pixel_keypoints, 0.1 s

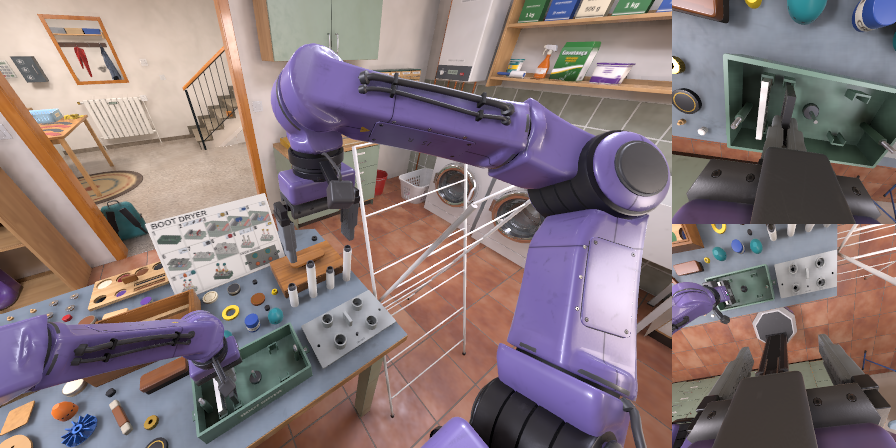R -25 27 382, 0 80 59, 86 -30 41, 94. L -269 383 584, 0 80 60, 85 -31 42, 9. Base. Camera 743, 0 -80 -59

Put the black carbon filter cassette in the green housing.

R480421500 L377694503396724499388731506 B500500500
